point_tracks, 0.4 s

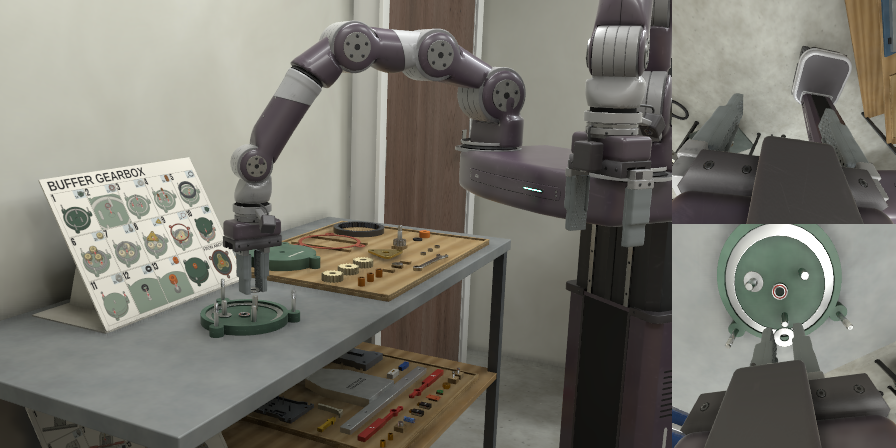R -152 112 1448, -1 98 20, 83 -11 55, 23. L 348 6 1031, -1 98 20, -41 -19 89, 94. Base. Camera 483, 1 -98 -20
0: (251.2, 220.0, 1.423)
1: (241.5, 286.1, 1.436)
2: (262.3, 282.6, 1.459)
10: (609.9, 135.2, 1.007)
11: (572.7, 219.4, 1.082)
12: (635.0, 236.5, 0.980)
base: (0.000, 0.000, 0.000)

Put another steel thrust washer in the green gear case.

0: (251.8, 234.0, 1.430)
1: (247.7, 298.7, 1.449)
2: (257.5, 296.9, 1.460)
10: (609.6, 135.3, 1.007)
11: (572.4, 219.5, 1.082)
12: (634.7, 236.6, 0.980)
